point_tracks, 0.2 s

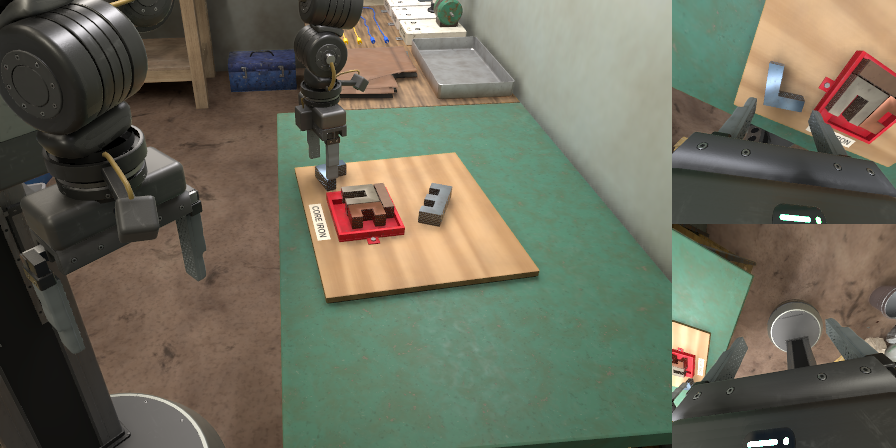R -173 64 506, 0 81 58, -68 43 -59, 110. L -24 -115 1078, 1 81 58, 40 53 -75, 74. Base. Camera 599, -1 -81 -58
0: (103.2, 178.5, 0.436)
1: (197.5, 261.8, 0.545)
2: (64.2, 337.8, 0.468)
10: (320.5, 99.9, 1.009)
11: (332.1, 172.5, 1.044)
12: (312.5, 149.7, 1.113)
base: (0.000, 0.000, 0.000)

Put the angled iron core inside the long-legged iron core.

0: (102.9, 178.6, 0.436)
1: (197.4, 261.9, 0.545)
2: (64.0, 337.9, 0.468)
10: (319.9, 106.5, 1.016)
11: (331.7, 178.3, 1.051)
12: (311.8, 155.3, 1.121)
